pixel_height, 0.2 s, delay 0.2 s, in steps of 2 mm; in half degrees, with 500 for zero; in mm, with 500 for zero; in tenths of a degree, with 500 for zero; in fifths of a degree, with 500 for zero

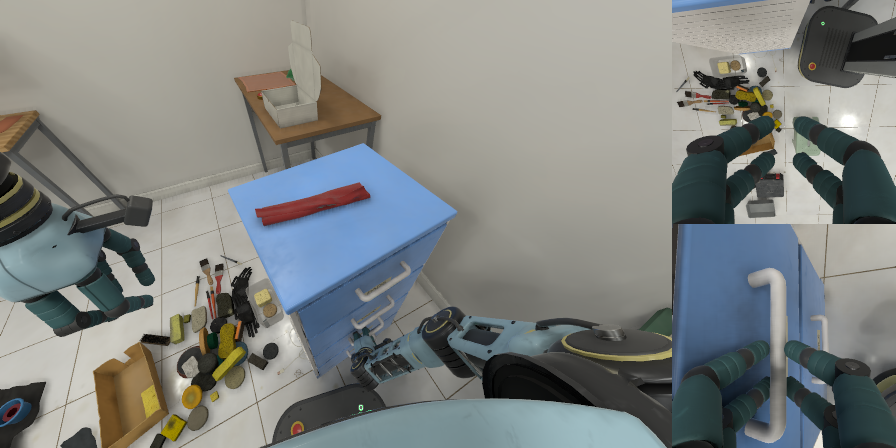R 113 908 228, 13 81 58, 48 46 -75, 11, tips 19 -20 131, 19 8 130, -19 4 130, -19 -14 131. L -260 267 118, 0 100 0, 43 0 -90, 16, tips 19 16 131, 19 -16 131, -19 -16 131, -19 16 131. Base. Head -15 49. Camera 1348, 0 75 66, 100 0 0

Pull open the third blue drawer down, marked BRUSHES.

R365338220499501499489t500521491i500472482m500474482r500529484 L126293540500500500501t500500500i500500500m500500500r500500500 B500500500
